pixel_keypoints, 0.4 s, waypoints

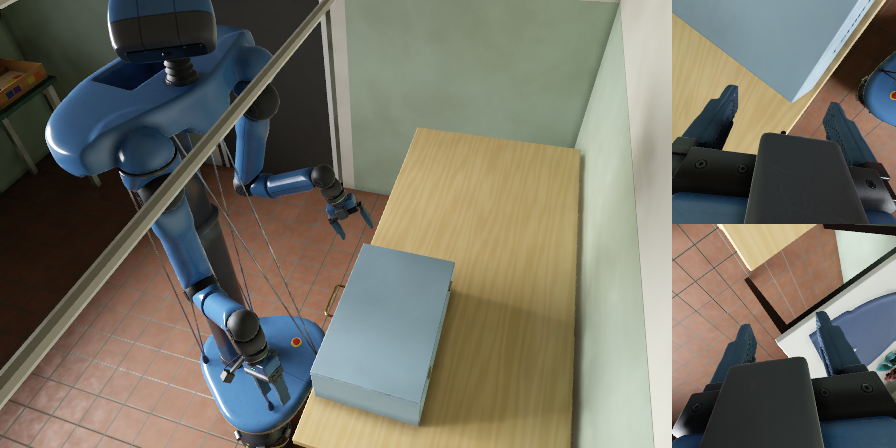R -156 435 1334, 29 87 41, 73 7 -68, 66. L 68 18 1730, 48 75 46, -87 36 33, 94. Base. Camera 1469, -7 -71 -70

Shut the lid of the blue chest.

done
